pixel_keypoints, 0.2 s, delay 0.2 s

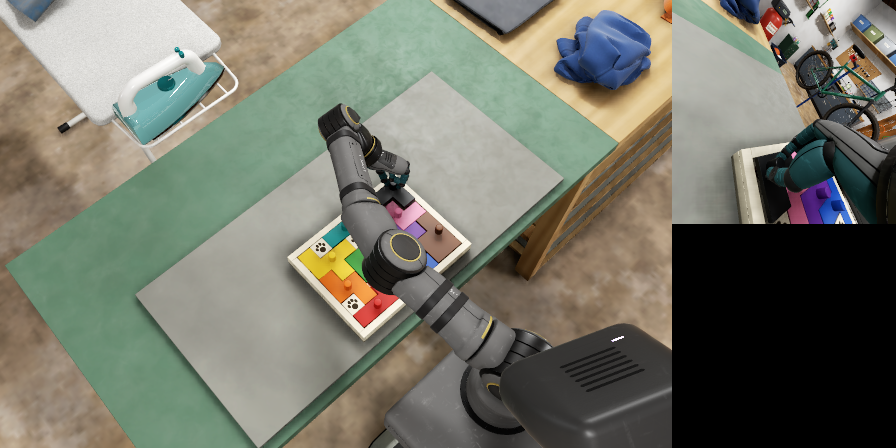R 121 -84 1457, 5 52 85, 98 16 -15, 4, tips 15 28 104, 13 51 106, 6 38 53. Base. Camera 1323, -3 -46 -89

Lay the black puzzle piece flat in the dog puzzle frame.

R557390505551441505559442505t500511497i502488496m500499501 B500500500
